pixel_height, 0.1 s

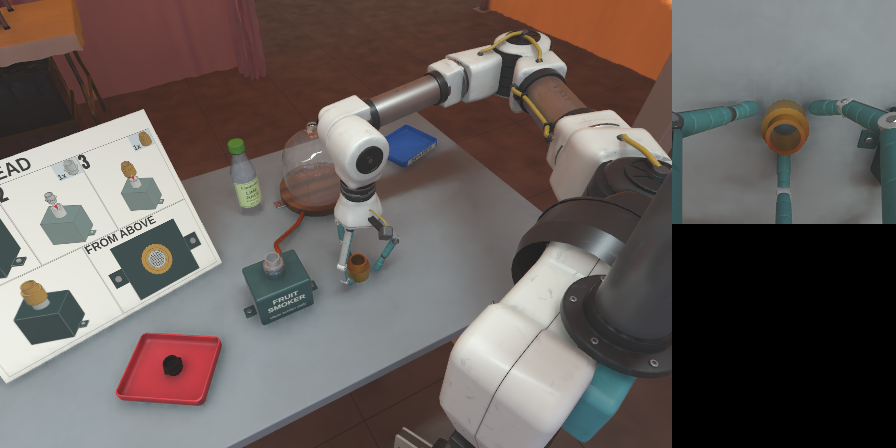R 21 667 537, 0 100 0, -100 0 -3, 59, tips 0 -36 200, 31 18 200, -31 18 199. Base. Camera 688, -3 71 70, 100 4 0

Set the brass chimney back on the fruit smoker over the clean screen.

R357267017500500500501i500500500m500500500 B500500500
